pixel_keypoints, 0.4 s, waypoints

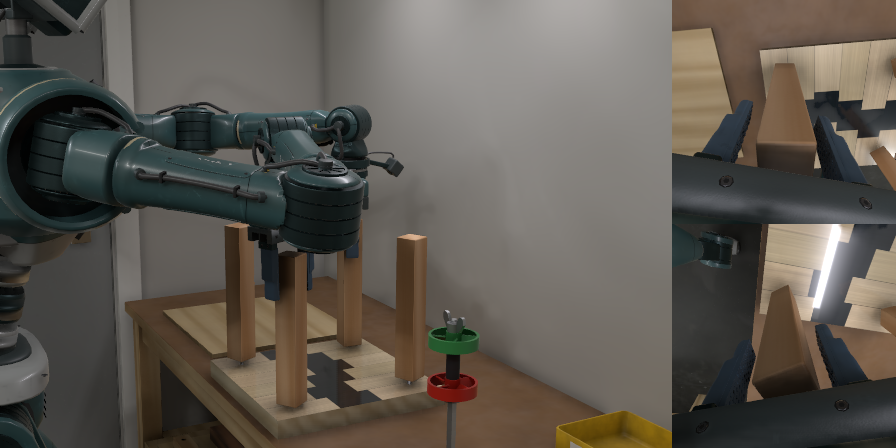R -67 88 1303, 2 98 20, 65 -16 75, 58. L 22 38 1568, 0 98 20, 16 19 -97, 58. Base. Camera 549, 0 -98 -20

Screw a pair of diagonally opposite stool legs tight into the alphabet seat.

R450467500436595515469588486 L512427500508536509515527491 B500500500
